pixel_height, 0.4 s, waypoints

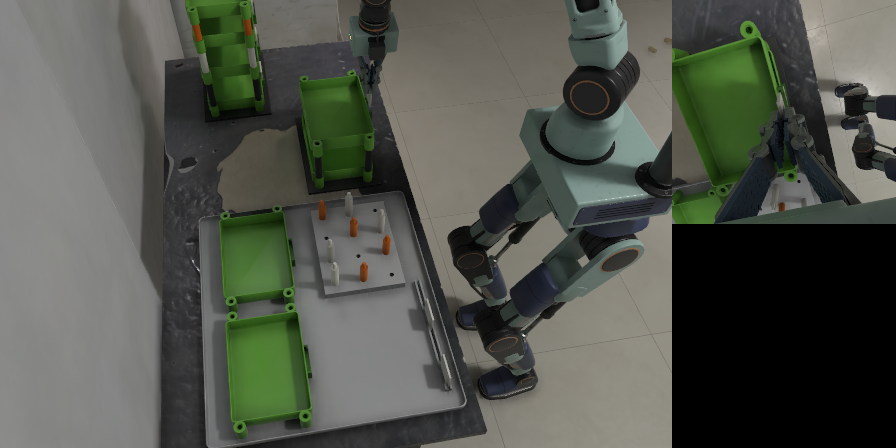R 66 914 1097, -2 99 14, 99 -1 16, 3. Base. Camera 1128, -1 80 60, 100 1 0

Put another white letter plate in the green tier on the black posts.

R367086205501500500497
